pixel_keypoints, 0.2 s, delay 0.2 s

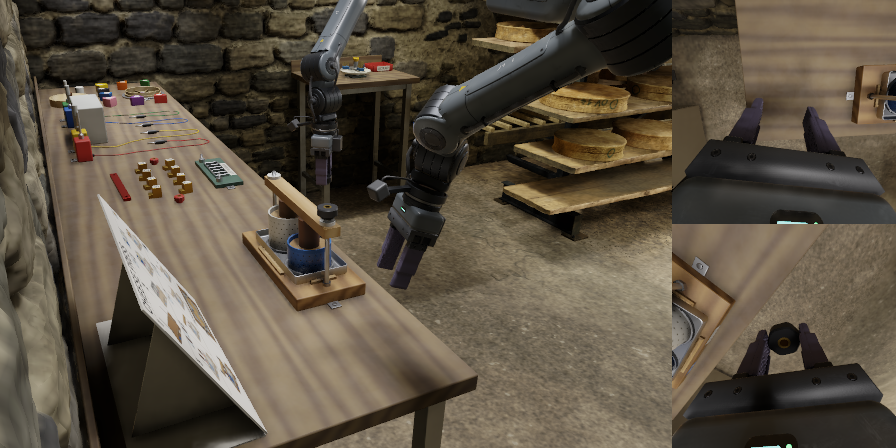R -33 -125 1566, -2 91 41, 20 -40 90, 42. L 95 78 971, -32 89 31, -25 -40 88, 57. Base. Camera 653, 1 -91 -41

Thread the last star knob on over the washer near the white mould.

R486364500484434503488424498 L582471500548553500564585500 B471565415
